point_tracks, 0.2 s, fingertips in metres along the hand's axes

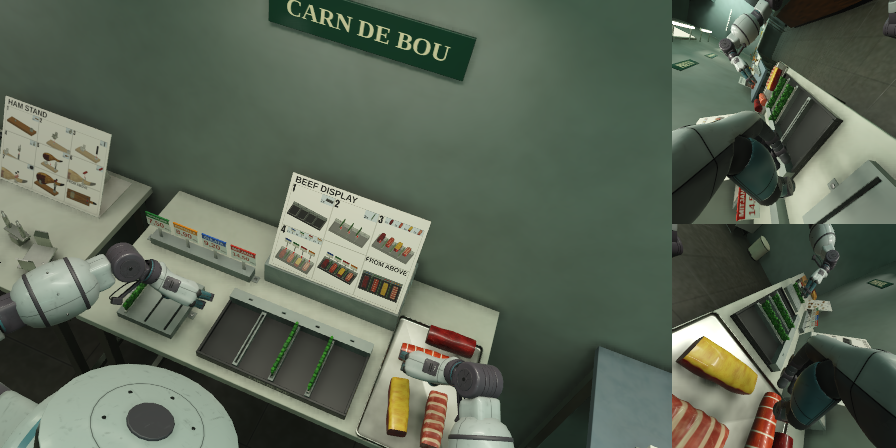R 225 384 1499, 9 23 97, -92 -34 17, 22, tips 21 37 153, 30 79 155, 6 79 154. L -401 206 1599, 11 24 96, -93 -32 19, 23, tips 21 -36 153, 30 -79 155, 6 -79 154. Base. Camera 1492, 11 -66 -75
0: (422.4, 368.7, 1.383)
1: (427.2, 370.8, 1.495)
2: (412.2, 364.8, 1.502)
3 thumb: (0.021, 0.037, 0.153)
4 index: (0.030, 0.079, 0.155)
5 middle: (0.006, 0.079, 0.154)
10: (177.0, 290.5, 1.484)
11: (186.6, 293.4, 1.603)
12: (199.8, 298.6, 1.595)
13 thumb: (0.021, -0.036, 0.153)
14 index: (0.030, -0.079, 0.155)
15 middle: (0.006, -0.079, 0.154)
base: (0.000, 0.000, 0.000)

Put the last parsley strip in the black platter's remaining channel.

0: (422.3, 368.5, 1.382)
1: (427.2, 370.7, 1.495)
2: (412.3, 364.7, 1.502)
10: (159.8, 283.2, 1.493)
11: (170.2, 286.3, 1.613)
12: (183.3, 291.5, 1.605)
15 middle: (0.006, -0.080, 0.154)
